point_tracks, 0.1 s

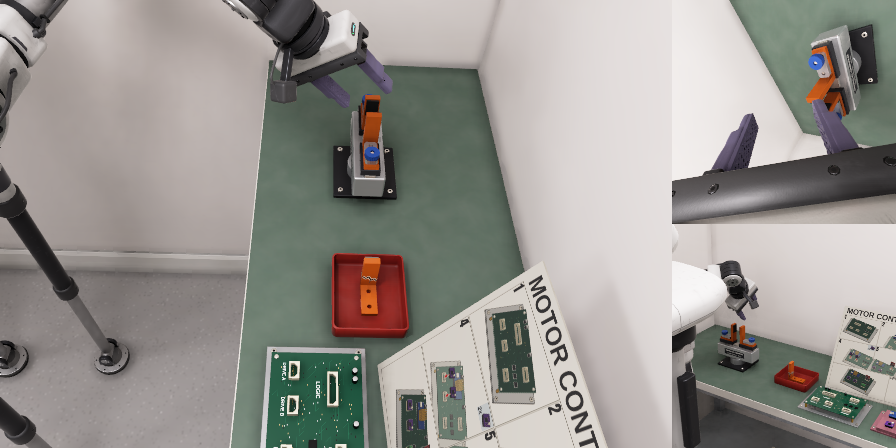R 37 -185 811, 58 37 72, -81 16 57, 60. Base. Camera 781, 6 -60 -80
0: (308.7, 37.4, 0.724)
1: (386.8, 80.9, 0.788)
2: (338.7, 97.6, 0.833)
base: (0.000, 0.000, 0.000)

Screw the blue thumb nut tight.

done
